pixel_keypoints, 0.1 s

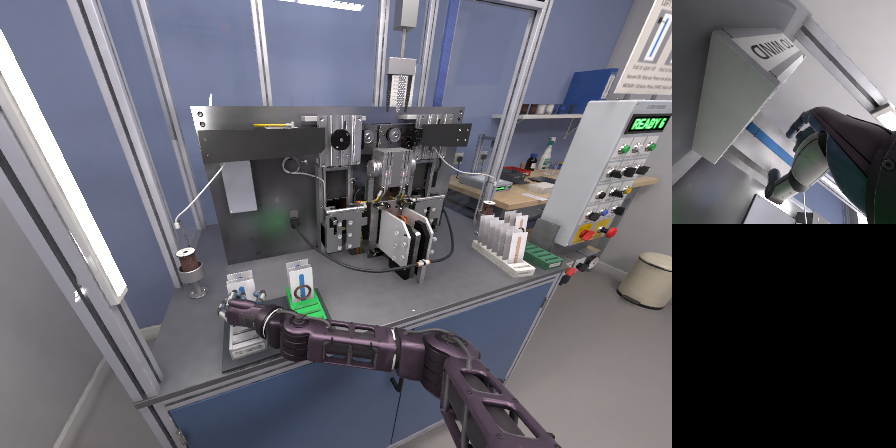R -222 170 564, -35 -37 86, -94 15 -32, 31, tips 13 9 94, 13 69 95, 5 37 57, -8 34 51, -18 33 46. Base. Head -20 26. Camera 497, 0 -90 -44

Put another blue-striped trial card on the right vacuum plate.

R407663495414601489398606498t500503500i500497499m500500497r500500498l500500498 B500500500
